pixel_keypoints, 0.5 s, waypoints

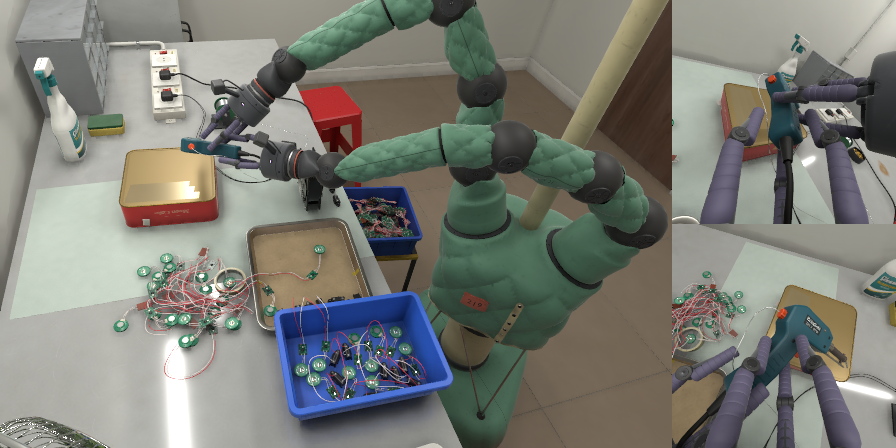R -280 -186 1049, -73 65 22, -67 -74 -4, 34. L -235 -161 1043, -94 -20 29, 15 -97 -18, 54. Camera 842, 9 -70 -71

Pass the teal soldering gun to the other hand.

R413321500382385500372367500 L441404502395380504393403497
